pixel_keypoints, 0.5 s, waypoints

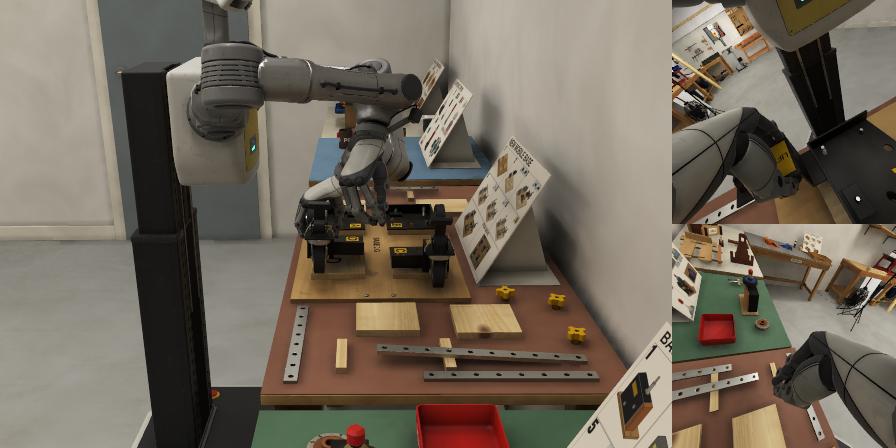R 81 -13 1369, 30 92 26, -64 39 -66, 0, tips 18 45 134, 26 55 136, 6 56 134, -11 55 131. L -34 18 1639, 3 89 45, 100 -2 -3, 39, tips 14 -21 134, 24 -80 135, 6 -71 135, -11 -76 131. Base. Camera 1508, -2 -95 -33

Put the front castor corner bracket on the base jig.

R523399500545485500538491500t500501499i499498499r500499500 L482443502494515502476516502t503470492i500512498m500510497r500503499 B500500500
